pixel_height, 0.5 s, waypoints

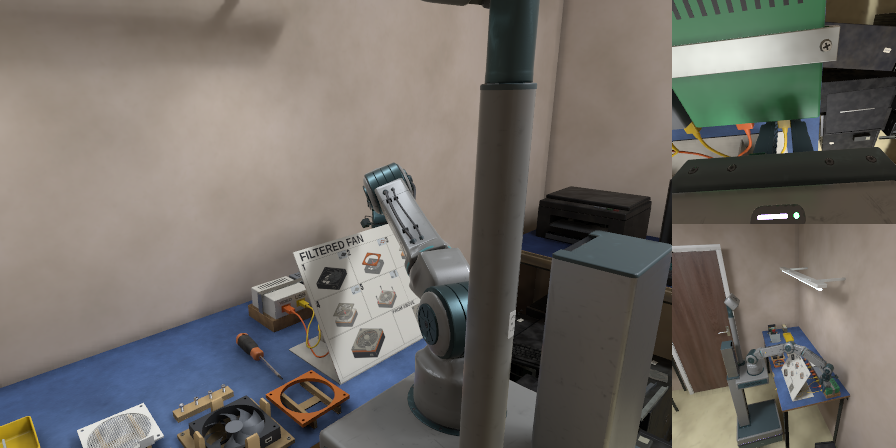R 143 545 1330, 8 99 -12, 77 1 64, 15. Base. Camera 612, -1 28 96, 100 3 0

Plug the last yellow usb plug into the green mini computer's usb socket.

R384269066503500501485 B500500501
